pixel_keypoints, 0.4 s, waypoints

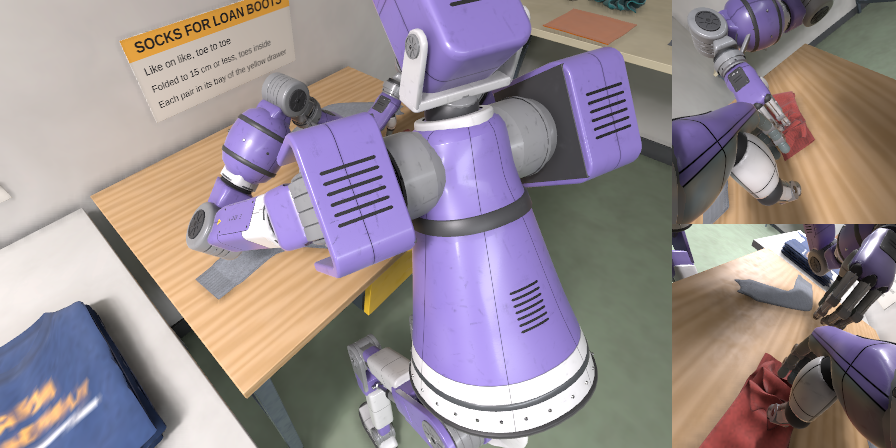R 115 -201 975, 3 66 75, -74 52 -42, 37, tips 15 21 124, 21 73 126, 4 73 125, -13 74 121. L -2 -162 872, 3 66 75, -74 52 -42, 38, tips 15 -20 124, 21 -74 125, 4 -73 126, -12 -74 122. Base. Camera 1477, -3 -66 -75

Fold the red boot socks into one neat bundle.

R562285487567343488548355489t500498500i500502500m500502500r500502500 L509321520502395520517381516t500500500i500500500m500500500r500500500
